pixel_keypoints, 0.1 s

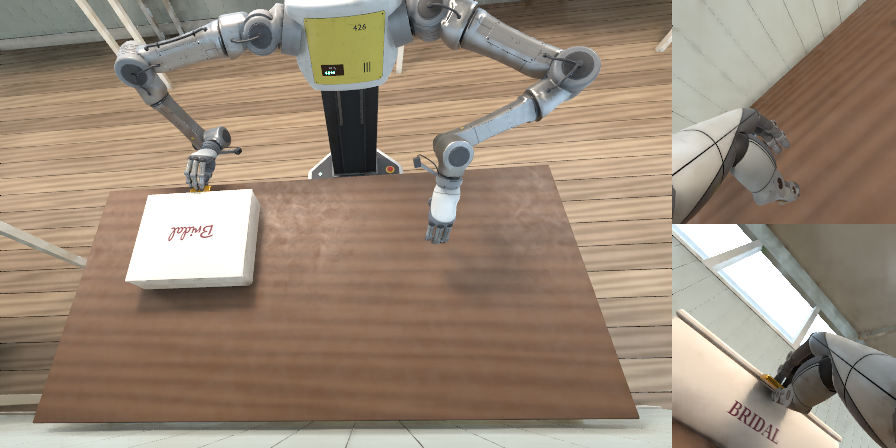R -452 -124 1114, -11 99 -7, -8 -8 -99, 5, tips 17 39 135, 25 59 134, 7 59 135, -11 64 130. L 278 7 965, 9 44 90, 16 -89 42, 52, tips 13 -16 134, 25 -85 135, 7 -85 136, -12 -86 131. Base. Camera 999, -9 -44 -89

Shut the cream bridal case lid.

R370394500366446497364445506t499519493i499495498m500497499r500500500 L602472500t500500500i500500500m500500500r500500500 B500500500
